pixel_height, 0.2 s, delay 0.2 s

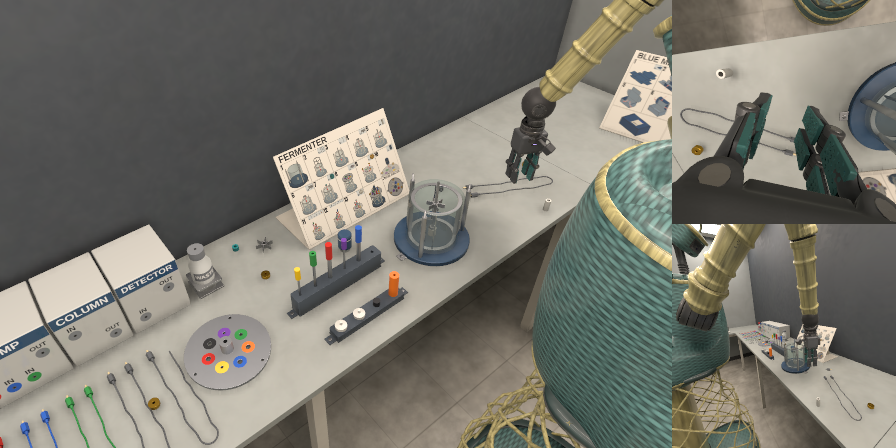R 520 939 1220, 0 100 0, -97 0 -23, 40. Base. Camera 1112, -2 68 73, 100 3 0

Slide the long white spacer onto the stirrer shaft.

R541177126500496500500 B500500500
